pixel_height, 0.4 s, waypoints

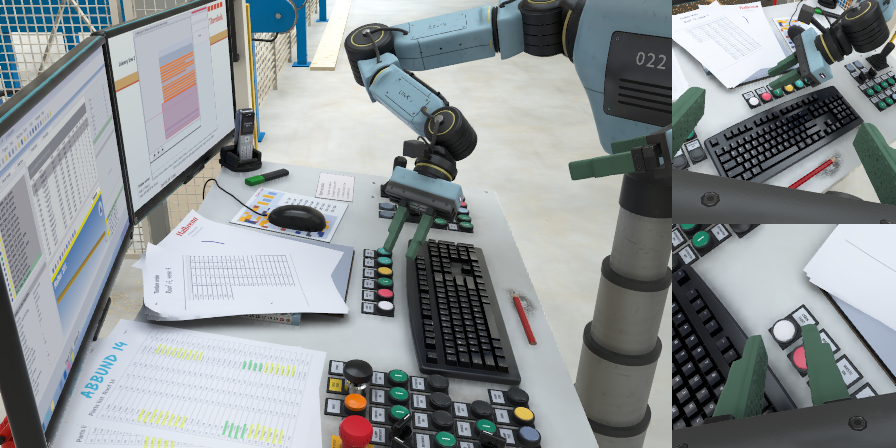R 97 490 932, -42 70 -58, -87 -12 48, 27. L 313 278 751, -69 40 61, 68 6 73, 110. Camera 578, 0 43 90, 100 1 0

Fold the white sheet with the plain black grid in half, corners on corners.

R340228101493531501497 L602158300
